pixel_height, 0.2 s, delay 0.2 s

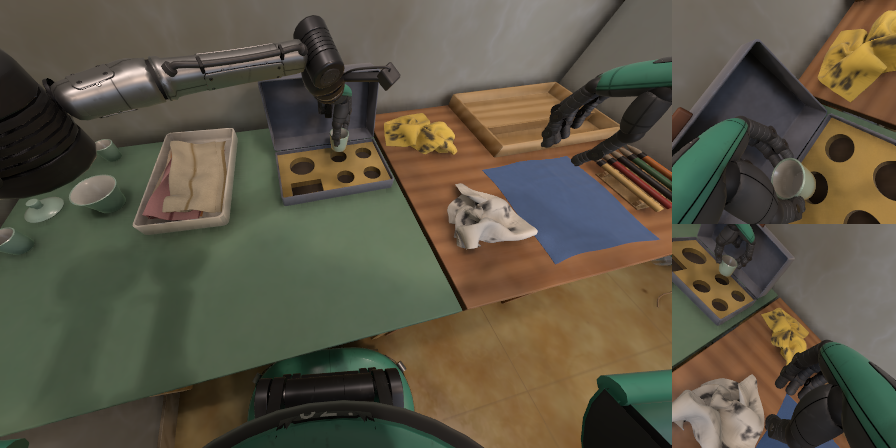R 349 216 276, 0 100 0, -43 0 90, 30, tips 15 24 124, 21 69 126, 4 70 125, -13 70 121, -28 72 109. L 13 332 464, 0 100 0, -20 0 -98, 38, tips 15 -18 124, 24 -72 125, 6 -72 125, -10 -43 56, -22 -42 51. Base. Head -4 44. Camera 424, 1 85 53, 100 -2 0

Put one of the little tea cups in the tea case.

R566146208500500500501i500500500m500500500l500500500 L338141066500500500484t500491499i500504500m500504499r500500500l501501501 B500500500 E501500
